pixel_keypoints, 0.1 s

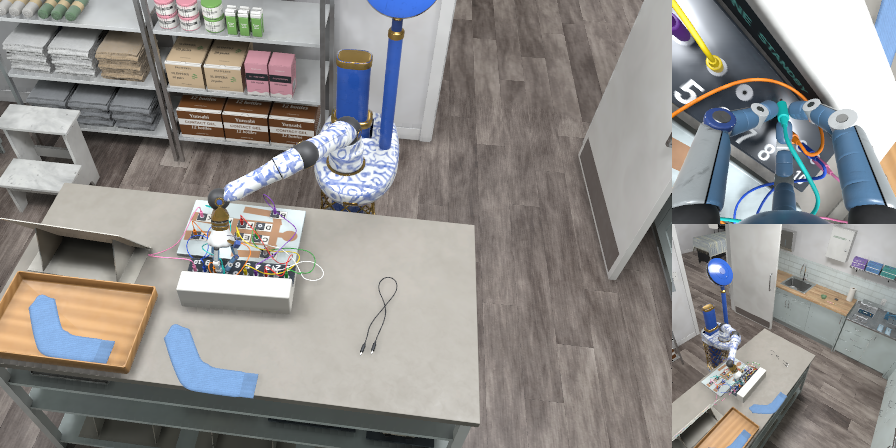R -394 154 2105, -2 94 33, -96 8 -28, 13, tips 0 -15 146, 12 7 145, -12 7 145. Base. Camera 1796, 1 -65 -76

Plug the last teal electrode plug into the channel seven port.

R385517500389564499384565501t500514493i483490490m517490490 B500500500
